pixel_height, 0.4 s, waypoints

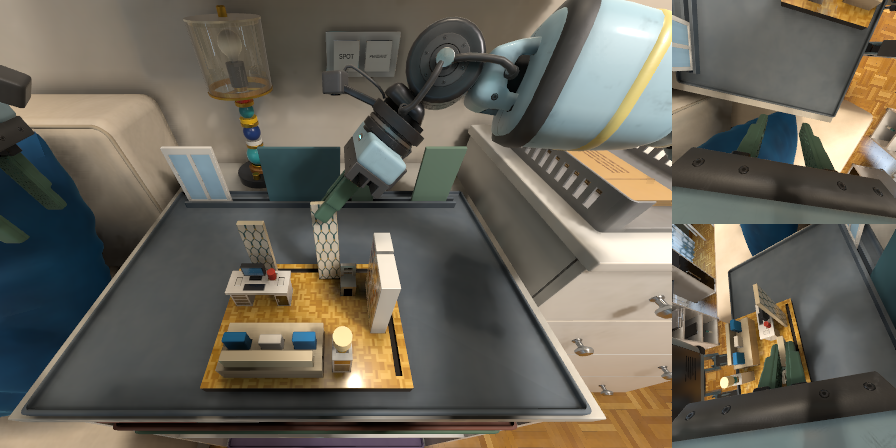R -15 230 257, -60 78 -16, 1 21 98, 7. L -358 195 208, 0 100 1, 0 1 -100, 45. Base. Head 0 45. Camera 392, 0 71 71, 100 0 0

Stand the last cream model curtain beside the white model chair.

R323210157500500500497 L030214197 B500500500
